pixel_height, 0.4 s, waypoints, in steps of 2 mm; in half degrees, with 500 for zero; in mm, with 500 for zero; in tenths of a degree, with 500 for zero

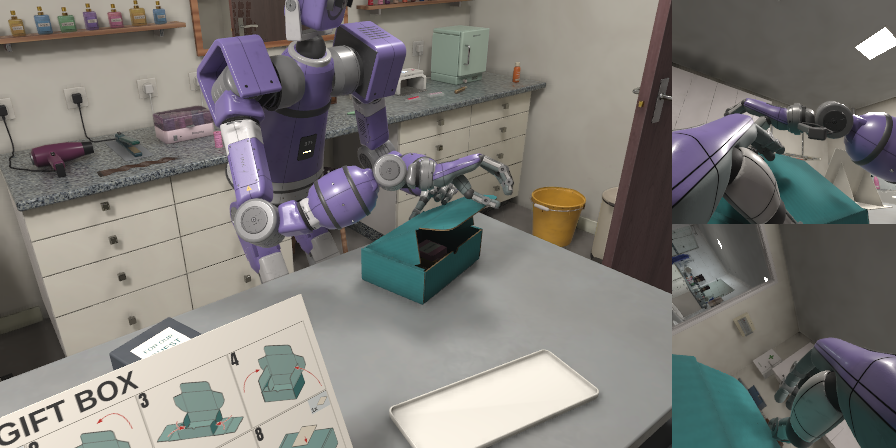R 315 433 996, 74 57 -37, 66 -73 19, 18, tips 15 30 124, 21 63 125, 4 63 125, -12 64 122. L 187 515 1135, -53 32 -78, -34 77 54, 95, tips 15 8 124, 21 -102 126, 4 -102 125, -12 -102 121. Base. Camera 1467, -1 44 90, 100 3 0

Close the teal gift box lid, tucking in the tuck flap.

R498203508517482521501t501499500i500500500m500500500r500500500 L423205476t500500500i500500500m500500500r500500500 B500500500
